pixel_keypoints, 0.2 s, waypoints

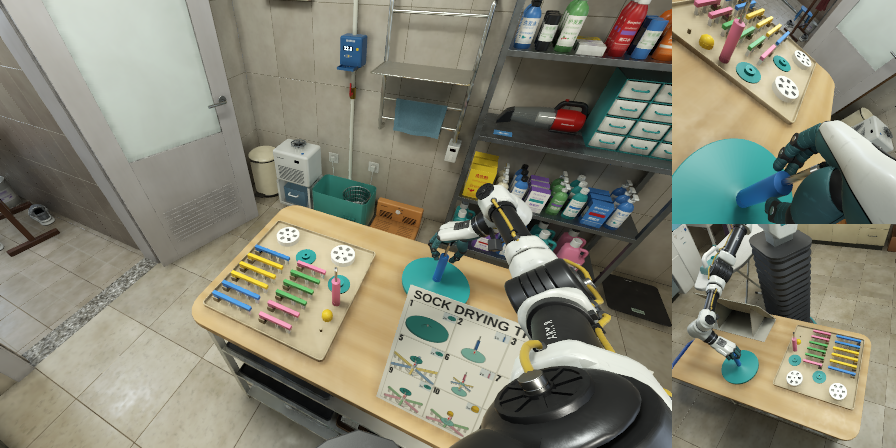R 318 97 865, 0 74 67, -90 -29 31, 27, tips 15 26 124, 23 68 125, 6 68 125, -10 40 66, -21 39 60. Base. Head -30 42. Camera 790, 0 -74 -67

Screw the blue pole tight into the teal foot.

R618502501613551503600544499t500505500i500496500m500496500r500500500l501500499 B500500500
